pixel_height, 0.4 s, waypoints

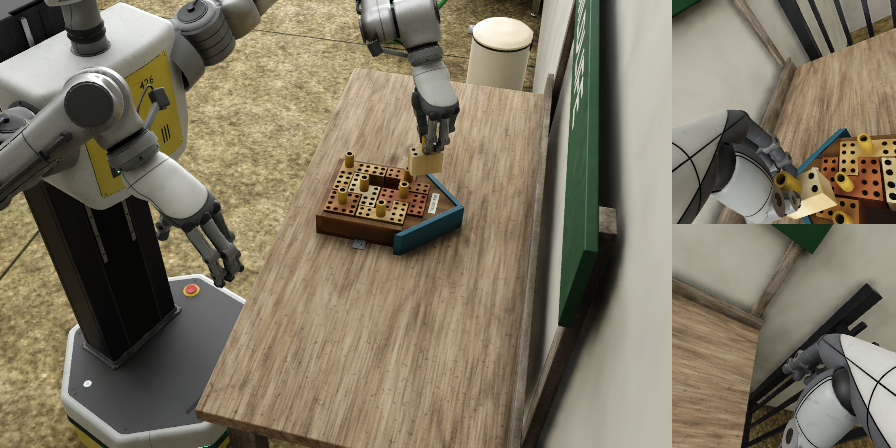R -190 683 656, 0 100 0, 82 0 -58, 104, tips 9 -10 133, 25 112 135, 7 113 135, -11 113 131. L 170 825 1070, 1 100 -1, -37 1 93, 11, tips 16 -36 134, 25 -65 135, 7 -62 135, -11 -40 67. Camera 994, 0 70 72, 100 1 0

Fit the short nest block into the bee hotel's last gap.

R197247312500500500500 L388138165501547500489t500492498i499506498m500502499r500500500
